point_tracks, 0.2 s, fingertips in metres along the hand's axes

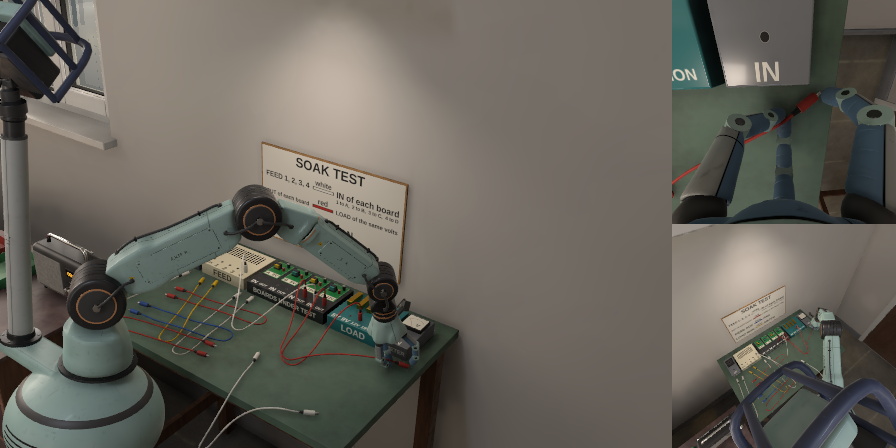R 138 345 1797, 13 84 53, 40 45 -80, 31, tips 0 -7 146, 47 27 146, -7 4 146. Base. Camera 1131, 3 -89 -45
0: (385.3, 323.4, 1.733)
1: (385.1, 353.4, 1.818)
2: (394.2, 365.5, 1.777)
3 thumb: (0.000, -0.007, 0.146)
4 index: (0.047, 0.027, 0.146)
5 middle: (-0.007, 0.004, 0.146)
base: (0.000, 0.000, 0.000)

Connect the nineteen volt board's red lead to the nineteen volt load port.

0: (377.1, 324.6, 1.732)
1: (384.7, 353.0, 1.817)
2: (393.8, 363.9, 1.777)
3 thumb: (0.000, -0.007, 0.145)
5 middle: (-0.005, 0.004, 0.146)
